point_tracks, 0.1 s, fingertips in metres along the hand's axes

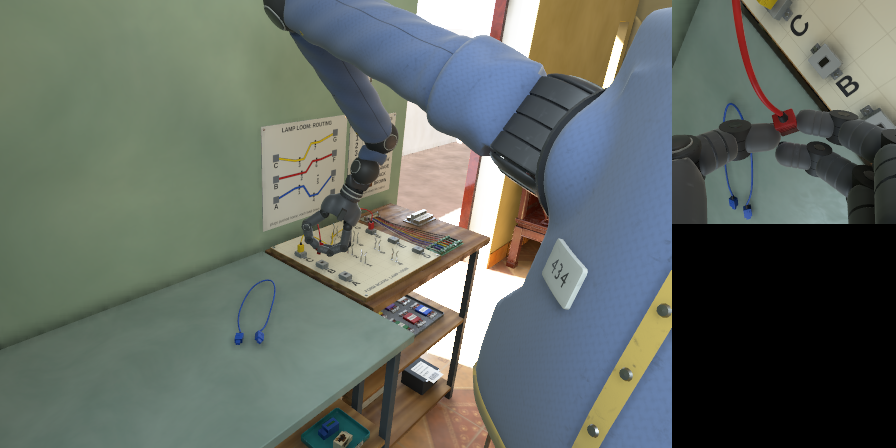R -50 71 1296, -48 81 34, 88 45 18, 3, tips 0 -15 159, 15 19 160, -15 4 157. Base. Camera 684, 5 -92 -40
0: (337.8, 213.5, 1.255)
1: (313.7, 246.4, 1.294)
2: (321.1, 250.0, 1.298)
3 thumb: (0.000, -0.015, 0.159)
4 index: (0.015, 0.019, 0.160)
5 middle: (-0.015, 0.004, 0.157)
base: (0.000, 0.000, 0.000)

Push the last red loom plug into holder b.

0: (341.2, 217.1, 1.255)
1: (315.7, 245.3, 1.309)
2: (321.7, 248.0, 1.316)
3 thumb: (0.000, -0.007, 0.155)
4 index: (0.015, 0.008, 0.155)
5 middle: (-0.015, 0.003, 0.157)
